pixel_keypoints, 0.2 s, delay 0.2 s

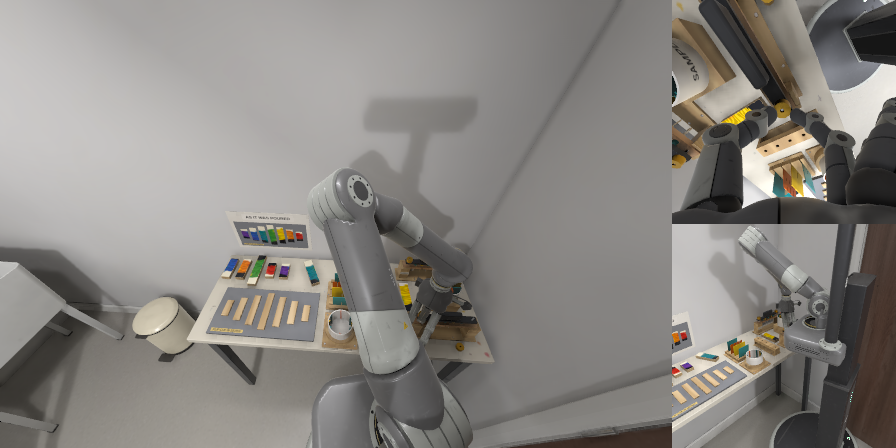R 316 314 800, 0 74 67, -59 54 -60, 17, tips 0 -22 176, 30 125 157, 0 18 178, -30 124 157. Base. Camera 923, 0 -74 -67

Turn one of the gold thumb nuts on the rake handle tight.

R597603501585625499589634503t500501500i500500500m500500500r500500500 B500500500
